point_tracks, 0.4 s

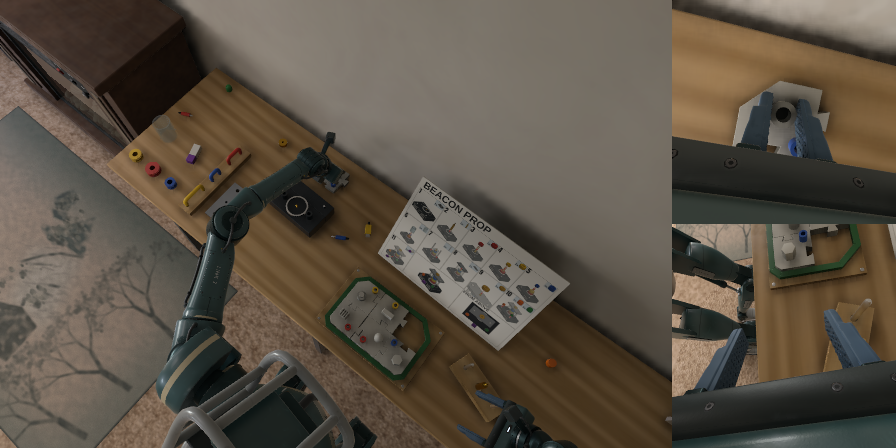R 308 425 1076, -57 -10 82, 57 -76 31, 76. L -4 -164 1472, 31 1 95, 78 57 -26, 23. Base. Camera 1324, -1 -39 -92
0: (518.8, 436.0, 0.978)
1: (461.4, 430.6, 1.061)
2: (481.9, 392.9, 1.091)
10: (320.5, 165.0, 1.358)
11: (339.1, 173.8, 1.466)
12: (328.3, 166.1, 1.477)
base: (0.000, 0.000, 0.000)

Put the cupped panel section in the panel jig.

0: (518.9, 436.0, 0.978)
1: (461.4, 430.7, 1.061)
2: (481.9, 392.9, 1.091)
10: (319.9, 156.1, 1.303)
11: (336.9, 164.4, 1.413)
12: (331.8, 160.5, 1.419)
